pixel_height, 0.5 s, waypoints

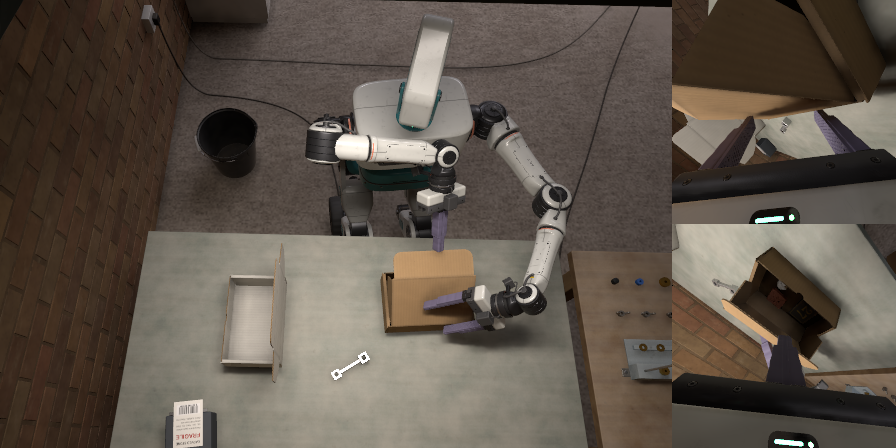R 282 1295 479, 4 74 -67, 85 33 42, 0. L 290 1406 309, -77 64 -4, 58 67 -47, 100. Base. Camera 1518, 1 92 39, 100 -1 0

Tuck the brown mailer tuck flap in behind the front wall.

R434248186500500500500 L437316109497502497500 B500500500
